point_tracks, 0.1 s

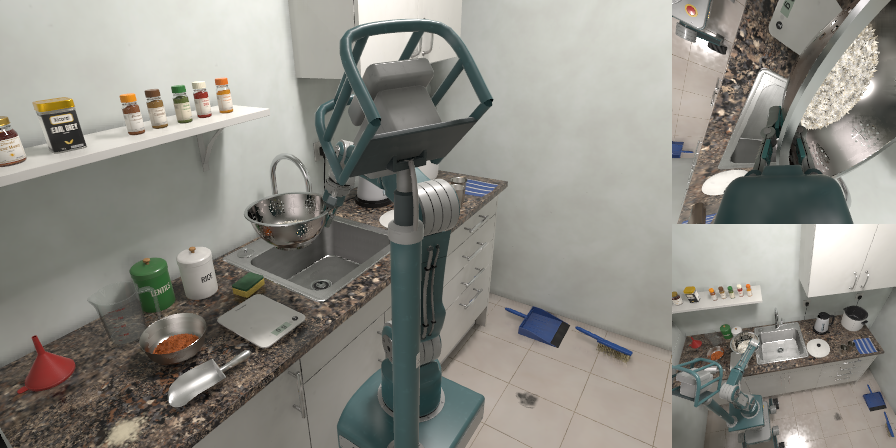R -30 -6 1218, -31 85 42, -95 -32 -6, 5. Base. Camera 1704, -7 -90 -42
0: (337.8, 182.3, 1.167)
1: (328.4, 222.4, 1.218)
2: (319.8, 219.5, 1.217)
base: (0.000, 0.000, 0.000)

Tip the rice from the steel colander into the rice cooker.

0: (338.3, 182.1, 1.165)
1: (327.4, 221.7, 1.217)
2: (320.5, 219.3, 1.216)
base: (0.000, -0.032, 0.000)
